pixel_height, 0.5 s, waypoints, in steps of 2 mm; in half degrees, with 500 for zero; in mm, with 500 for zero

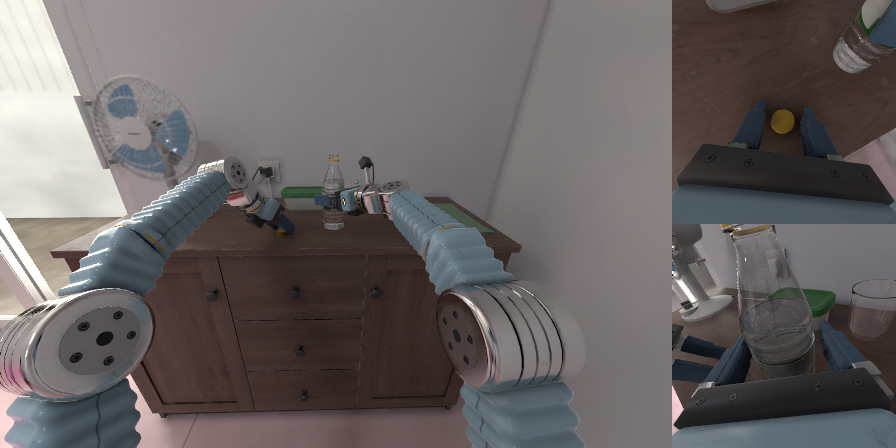R -14 206 653, -66 19 73, 74 0 67, 86. L -151 276 593, 35 76 55, 85 0 -53, 46. Camera 1099, 0 41 91, 100 0 0

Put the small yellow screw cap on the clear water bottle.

R329195446500500501460 L282226411500500500460
